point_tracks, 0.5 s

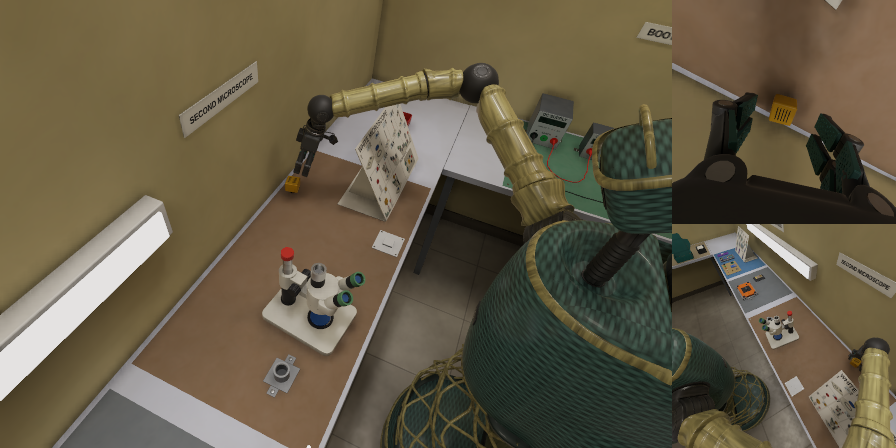R -113 -212 1415, -29 63 72, -17 71 -68, 76. Base. Camera 1020, 7 -69 -72
0: (311.5, 136.2, 1.328)
1: (306.1, 154.8, 1.448)
2: (300.0, 171.3, 1.382)
base: (0.000, 0.000, 0.000)

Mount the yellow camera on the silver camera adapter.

0: (304.1, 149.7, 1.369)
1: (299.3, 166.8, 1.489)
2: (293.2, 183.3, 1.423)
base: (0.000, 0.000, -0.001)
